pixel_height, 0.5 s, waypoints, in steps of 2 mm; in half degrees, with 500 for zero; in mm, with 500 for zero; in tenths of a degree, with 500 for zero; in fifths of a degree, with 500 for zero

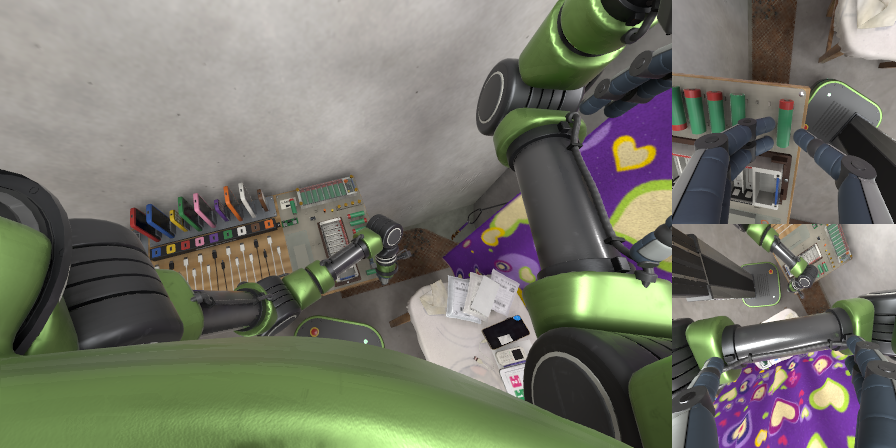R 243 192 139, 0 100 0, 17 0 99, 126, tips 0 -75 146, 12 74 147, -12 74 147. L 138 913 244, -4 99 12, 27 13 -96, 20, tips 0 19 145, 12 -18 146, -12 -18 147. Base. Head 10 66. Camera 1814, 0 91 41, 100 0 0

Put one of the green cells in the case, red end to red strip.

R629164811500500500500 L374269436499499499500t500500500i500501500m500500500 B500500500 E500500
